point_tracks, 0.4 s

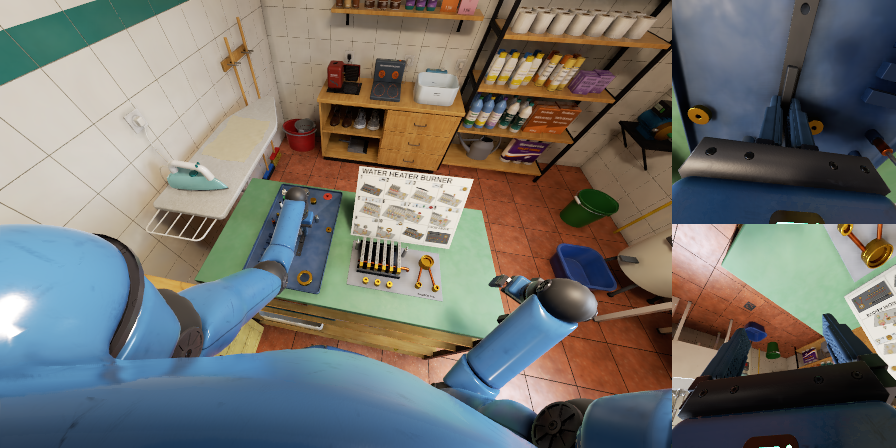R 481 195 608, 30 26 92, -70 -59 40, 94. L -141 33 977, 0 57 82, -99 -12 8, 11. Base. Camera 1717, 0 -57 -82
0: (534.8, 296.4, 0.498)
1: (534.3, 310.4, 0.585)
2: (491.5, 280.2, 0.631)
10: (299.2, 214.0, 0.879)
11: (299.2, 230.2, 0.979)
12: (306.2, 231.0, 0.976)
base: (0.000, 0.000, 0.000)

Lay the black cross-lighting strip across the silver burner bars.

0: (535.0, 296.5, 0.498)
1: (534.4, 310.4, 0.585)
2: (491.6, 280.3, 0.631)
10: (303.0, 207.8, 0.812)
11: (304.1, 225.7, 0.912)
12: (308.7, 226.9, 0.909)
